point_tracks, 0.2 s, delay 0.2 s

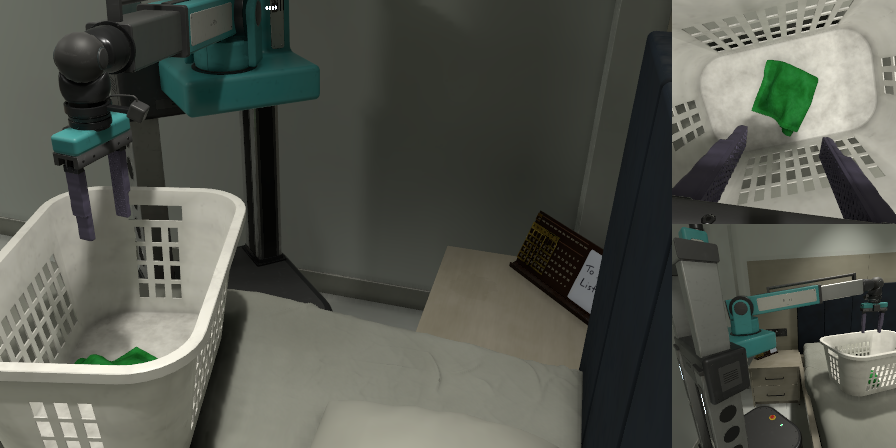R -376 -6 1190, -1 89 46, -39 42 -82, 80. Camera 1457, 1 -89 -46
0: (94.2, 150.9, 1.135)
1: (123.6, 207.2, 1.231)
2: (83.9, 232.7, 1.149)

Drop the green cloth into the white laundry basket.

0: (92.1, 138.5, 1.126)
1: (121.9, 196.2, 1.222)
2: (81.8, 221.1, 1.140)
